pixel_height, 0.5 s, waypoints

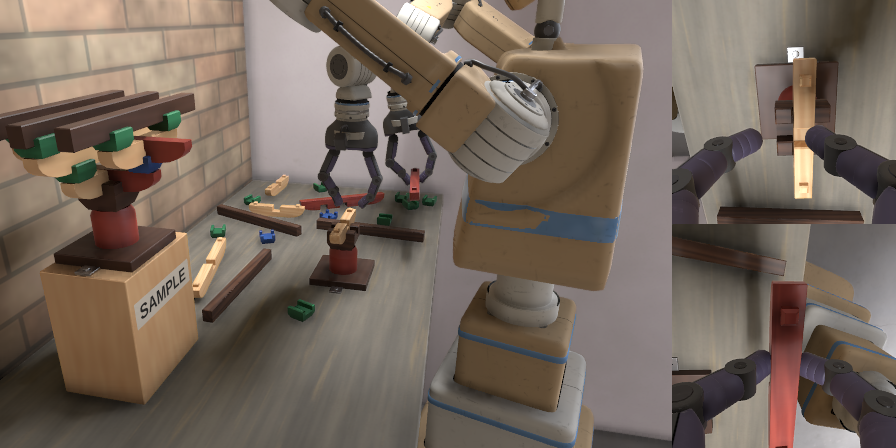R 167 318 1061, 21 98 -3, 97 -21 -15, 12, tips 0 -14 146, 0 14 146. L 29 315 906, 0 100 0, -97 0 22, 28, tips 0 22 146, 0 -22 146. Base. Camera 487, 0 37 93, 100 -1 0

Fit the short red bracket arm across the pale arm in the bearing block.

R417178172499502500489t500527485i500462476 L349198172500500500499t500501500i500500500
